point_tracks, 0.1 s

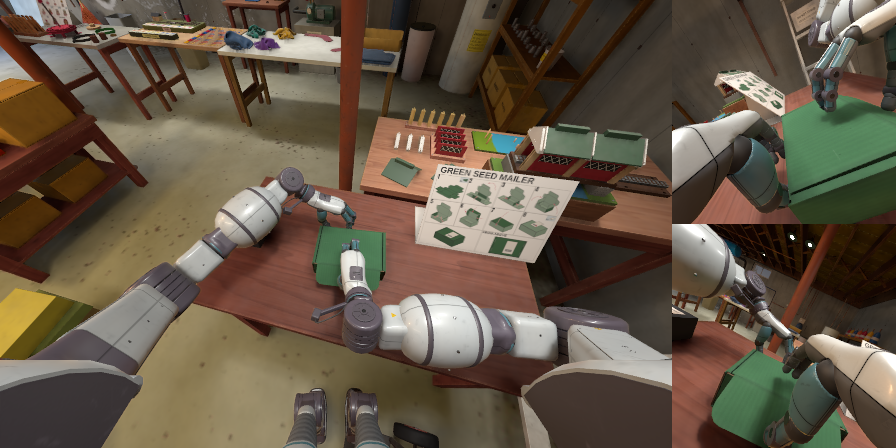R 30 132 713, -8 15 99, 13 -98 16, 90, tips 22 3 153, 30 113 155, 6 114 154. L 12 13 845, 26 68 69, -96 14 23, 45, tips 21 -25 153, 30 -90 155, 6 -91 154. Base. Head 0 54. Camera 745, 0 -59 -81
0: (350.0, 266.2, 0.595)
1: (342.3, 282.1, 0.705)
2: (346.4, 247.3, 0.722)
3: (0.022, 0.003, 0.153)
4: (0.030, 0.113, 0.155)
5: (0.006, 0.114, 0.154)
10: (329.4, 203.1, 0.762)
11: (329.9, 227.7, 0.853)
12: (346.7, 225.4, 0.838)
13: (0.021, -0.025, 0.153)
14: (0.030, -0.090, 0.155)
15: (0.006, -0.091, 0.154)
base: (0.000, 0.000, 0.000)
head: (0.000, 0.942)

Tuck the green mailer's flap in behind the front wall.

0: (350.1, 266.8, 0.581)
1: (342.0, 286.2, 0.684)
2: (345.9, 250.6, 0.710)
3: (0.021, 0.003, 0.153)
4: (0.030, 0.112, 0.155)
5: (0.006, 0.113, 0.154)
10: (329.4, 203.3, 0.762)
11: (329.9, 227.9, 0.852)
12: (346.7, 225.6, 0.837)
15: (0.005, -0.091, 0.155)
